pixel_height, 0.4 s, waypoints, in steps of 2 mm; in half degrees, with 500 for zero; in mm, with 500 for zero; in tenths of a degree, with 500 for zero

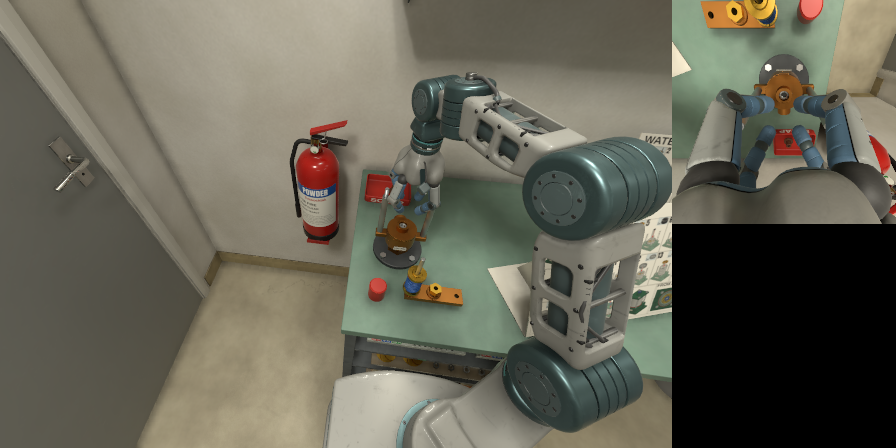R 178 536 506, 0 100 0, -60 0 80, 42, tips 0 -31 157, 31 0 158, 0 30 157, -31 0 157. Base. Camera 1559, 0 78 63, 100 0 0

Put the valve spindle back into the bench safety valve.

R411202527500500500490t500504499i494500498m500495499r505500499 B500500500
